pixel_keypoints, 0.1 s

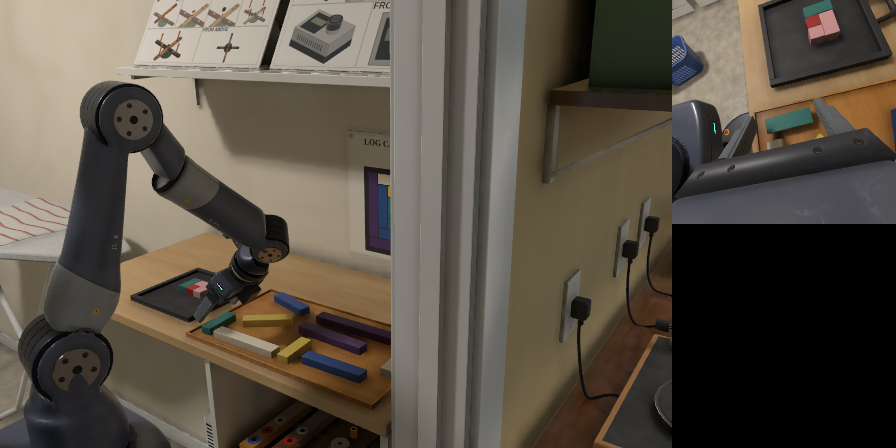R -236 164 1253, -52 62 59, 56 -27 78, 84. Base. Camera 591, -3 -95 -31

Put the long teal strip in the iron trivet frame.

R408574502363640502399611502 B500500500
